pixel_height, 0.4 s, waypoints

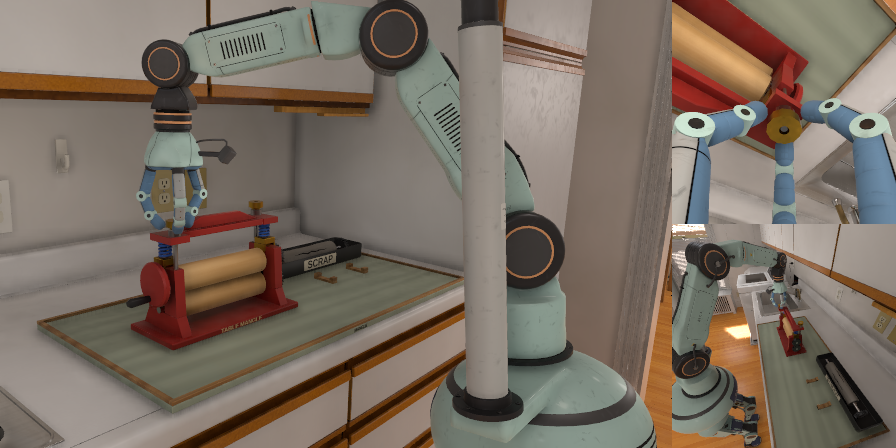R -260 204 940, 0 100 0, -58 0 -81, 34, tips 0 -25 146, 22 13 147, -21 13 146. Base. Camera 426, 1 21 98, 100 -4 0

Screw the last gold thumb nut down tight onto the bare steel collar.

R174221222500398500490t500505500i495497500m504497500
